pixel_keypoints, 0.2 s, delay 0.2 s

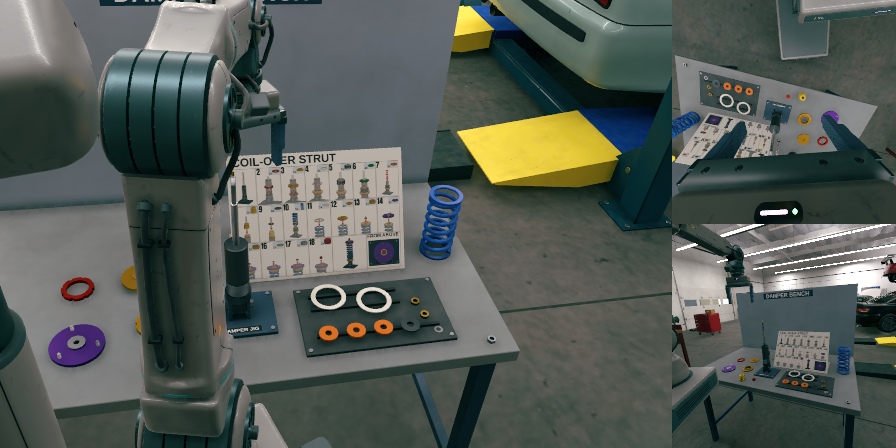R -144 -88 950, -6 79 61, -86 27 -43, 110. Base. Camera 1053, 6 -79 -62

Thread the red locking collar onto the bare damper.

R402302500444397500364427500 B551500510
